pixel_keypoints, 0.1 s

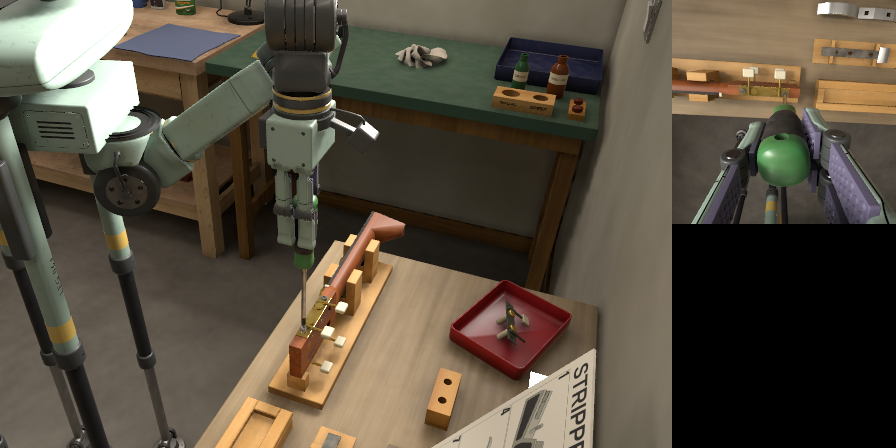R -40 -1 723, -2 84 54, -31 51 -81, 31. Base. Camera 689, 3 -82 -57

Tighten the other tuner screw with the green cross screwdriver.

R466362500463484496468512505 B500500500
